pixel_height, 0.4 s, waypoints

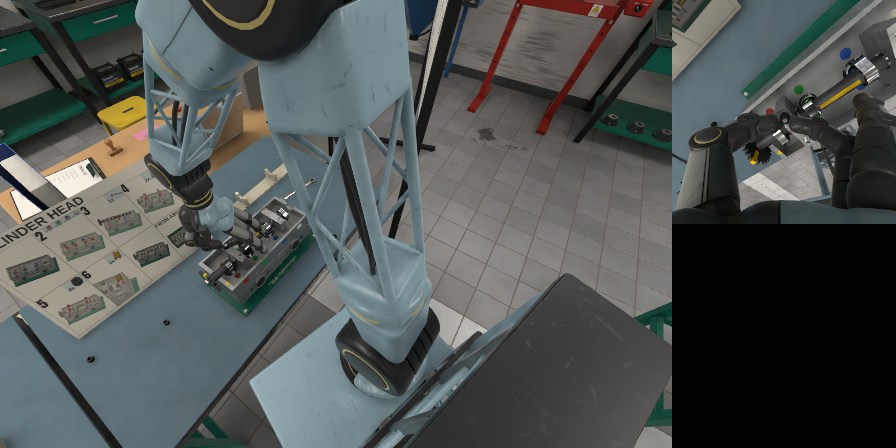R -291 630 412, 0 100 0, 98 0 21, 10, tips 0 -18 158, 30 98 176, 0 16 161, -30 95 176. Base. Camera 780, 0 79 61, 100 0 0

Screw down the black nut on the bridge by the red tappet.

R225244149500420500503t500498500i500516490m500501500r500521488 B500500500
